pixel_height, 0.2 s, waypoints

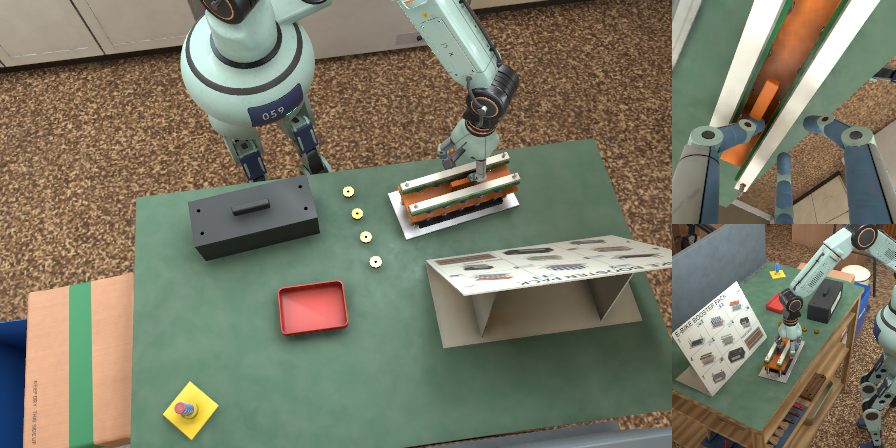R 253 1007 570, 1 100 0, -30 1 95, 51, tips 0 -33 146, 29 17 147, -29 16 147. Base. Camera 1097, -3 92 39, 100 3 0

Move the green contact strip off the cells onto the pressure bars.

R464163090500500500489t500505500i495497500m505497500 B500500500
